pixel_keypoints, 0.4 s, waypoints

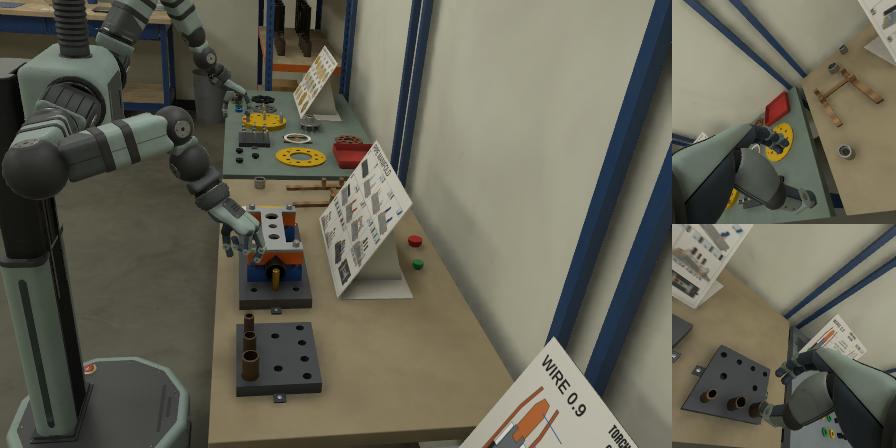R -179 58 1086, -8 88 46, 96 20 -20, 36, tips 13 15 104, 20 64 106, 6 64 106, -9 34 56. L -318 -354 1821, -8 88 47, -83 20 -52, 62, tips 13 -2 105, 20 -77 106, 6 -77 105, -8 -34 55. Base. Camera 808, 8 -88 -46

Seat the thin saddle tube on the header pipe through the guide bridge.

R414548590401620581425625588t500502500i500498499m499498499r500500500 L400278500387336498413331501t500500500i500500500m500500500r500500500 B500500500
